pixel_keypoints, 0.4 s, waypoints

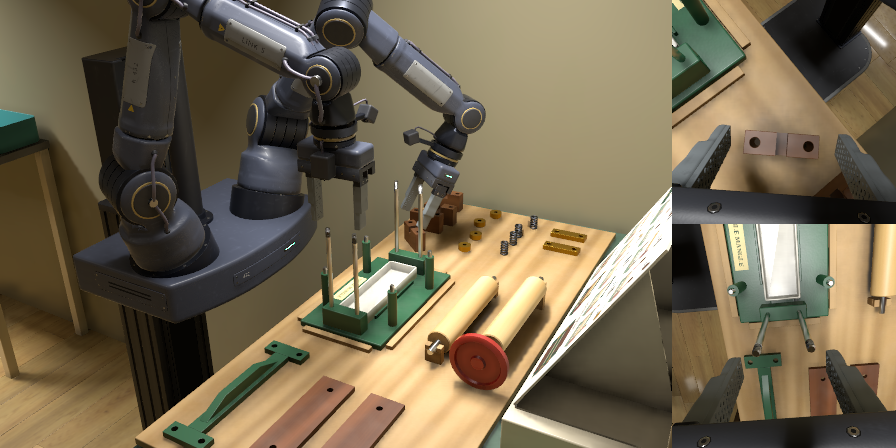R 4 -12 1129, 5 91 41, 84 19 -50, 68. L 162 -22 1485, -40 87 28, -25 -39 89, 86. Base. Camera 691, -5 -91 -42

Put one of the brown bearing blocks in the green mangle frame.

R498378500 L603431510569493510586524510 B500500500
